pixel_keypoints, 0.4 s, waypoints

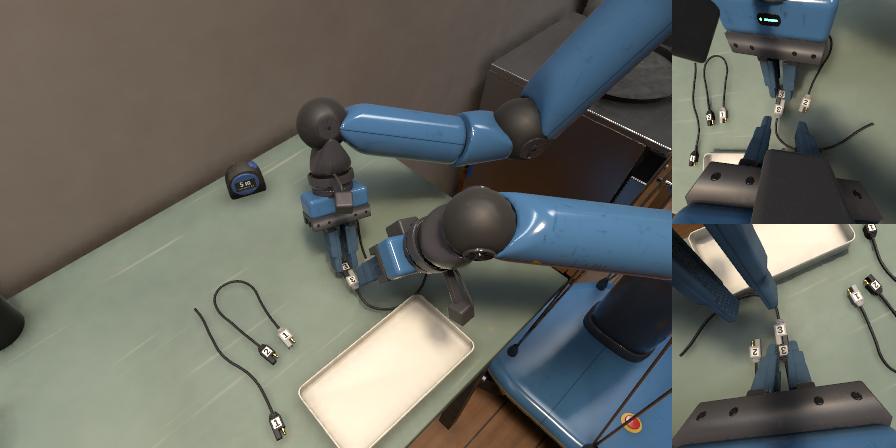R 13 59 723, 14 91 40, -92 27 -29, 16. L 61 71 660, -40 32 86, 87 -16 47, 36. Camera 636, -5 -63 -78

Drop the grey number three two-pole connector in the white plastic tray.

R519438485523544478513548479 L586542504556568503525581502
